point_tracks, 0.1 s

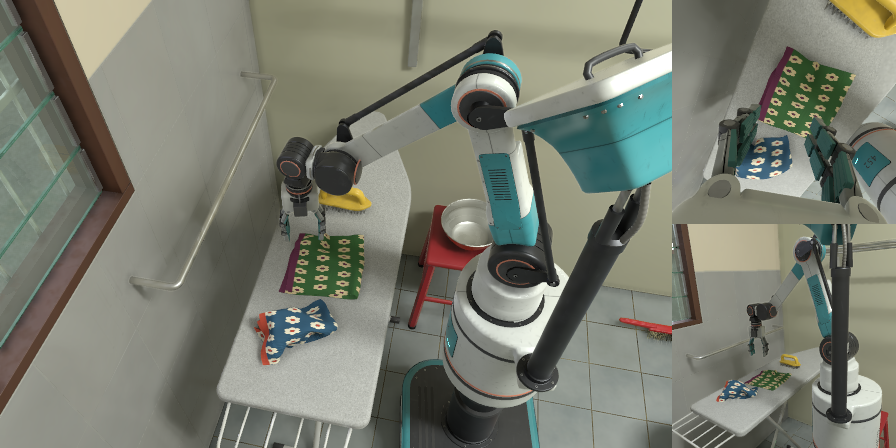R -82 14 1498, 3 64 77, 100 -5 1, 73. Camera 2213, -3 -64 -77
0: (299.5, 197.1, 1.406)
1: (284.7, 229.5, 1.498)
2: (321.1, 227.8, 1.499)

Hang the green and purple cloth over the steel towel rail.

0: (299.9, 205.7, 1.436)
1: (285.6, 235.0, 1.532)
2: (321.0, 237.2, 1.524)
